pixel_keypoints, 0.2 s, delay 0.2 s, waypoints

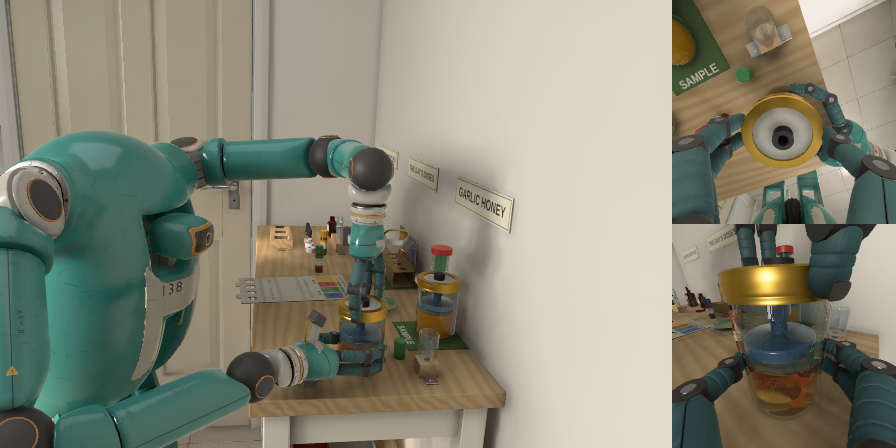R 41 216 918, 70 -3 71, 70 19 -68, 73, tips 0 -46 145, 12 45 147, -12 45 147. L 49 138 900, -4 97 23, -33 21 -92, 79, tips 0 47 145, 12 -48 146, -12 -49 147. Base. Camera 466, 4 -97 -23

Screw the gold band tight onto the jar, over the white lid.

R472701500506667494539691505t500548485i500461491m500460490 L530522499506626529546615473t500452486i500540492m500540492 B500500500
